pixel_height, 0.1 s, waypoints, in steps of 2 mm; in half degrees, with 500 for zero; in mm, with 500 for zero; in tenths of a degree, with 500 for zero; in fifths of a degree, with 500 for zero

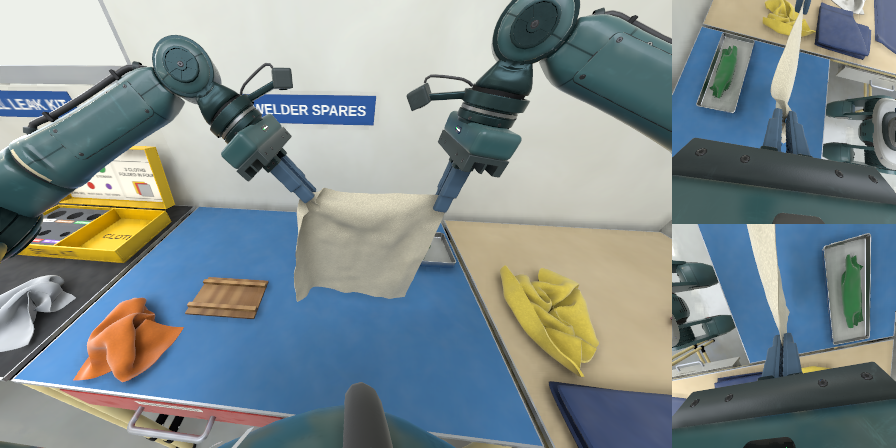R 167 186 303, -14 99 1, 10 0 99, 2. L -49 179 323, 64 77 -6, -11 0 -99, 8. Base. Head 6 37. Camera 1299, 0 60 80, 100 0 0

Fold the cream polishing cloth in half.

R440201557500500500498 L305190561500500500499 B500500500 E500501
